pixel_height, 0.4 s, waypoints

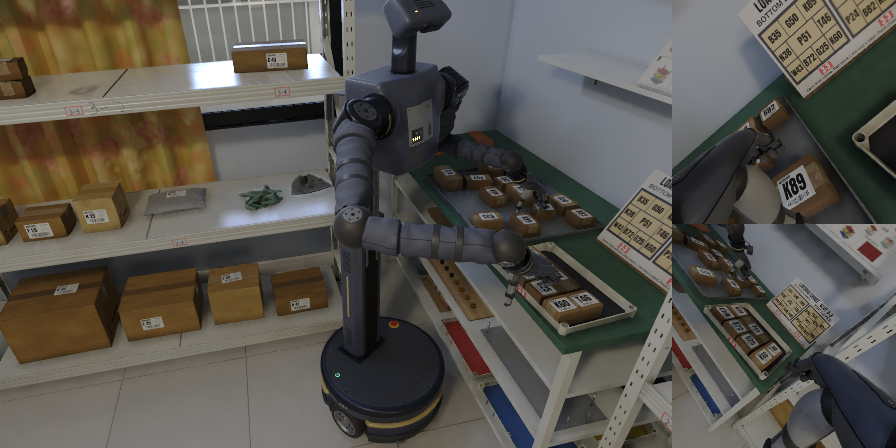R 419 694 815, 11 99 8, 82 -14 55, 96, tips 15 -12 123, 21 106 124, 4 106 125, -13 107 122, -28 104 102. L 684 835 1426, -1 100 -1, -98 -1 -18, 85, tips 15 3 124, 22 -97 125, 4 -97 125, -13 -97 122, -27 -96 106. Base. Camera 940, -2 52 85, 100 4 0

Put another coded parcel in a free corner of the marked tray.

R524288246t500500500i500500500r500500500l500500500 L529207104500500499499t500500500i500500500m500500500r500500500l500498500
